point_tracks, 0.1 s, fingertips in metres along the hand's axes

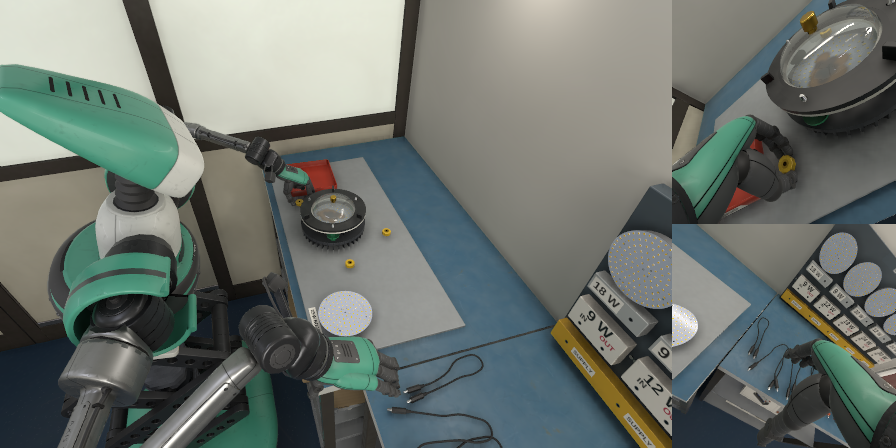R 22 246 606, 1 74 67, 96 -19 19, 96, tips 15 -12 123, 21 106 124, 4 106 125, -13 107 122, -28 104 102. L -117 -72 1249, 1 74 67, -97 18 -19, 22, tips 14 -28 124, 23 -64 125, 6 -66 126, -10 -43 56, -22 -42 51. Base. Camera 1605, -1 -74 -67
0: (350.4, 338.6, 0.526)
1: (313.1, 390.7, 0.595)
2: (384.2, 370.8, 0.618)
3 thumb: (0.015, -0.012, 0.123)
4 index: (0.021, 0.106, 0.124)
5 middle: (0.004, 0.106, 0.125)
6 ring: (-0.013, 0.107, 0.122)
7 little: (-0.028, 0.104, 0.102)
10: (295.7, 169.3, 1.169)
11: (292.1, 201.6, 1.245)
12: (304.8, 199.4, 1.253)
13 thumb: (0.014, -0.028, 0.124)
14 index: (0.023, -0.064, 0.125)
15 middle: (0.006, -0.066, 0.126)
16 ring: (-0.010, -0.043, 0.056)
17 little: (-0.022, -0.042, 0.051)
base: (0.000, 0.000, 0.000)

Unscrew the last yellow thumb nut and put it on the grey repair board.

0: (350.5, 338.5, 0.526)
1: (313.1, 390.6, 0.595)
2: (384.3, 370.7, 0.618)
10: (295.7, 169.3, 1.169)
11: (291.4, 201.7, 1.245)
12: (305.5, 199.2, 1.254)
13 thumb: (0.015, -0.025, 0.124)
14 index: (0.023, -0.067, 0.125)
15 middle: (0.006, -0.068, 0.126)
16 ring: (-0.011, -0.042, 0.056)
17 little: (-0.021, -0.041, 0.052)
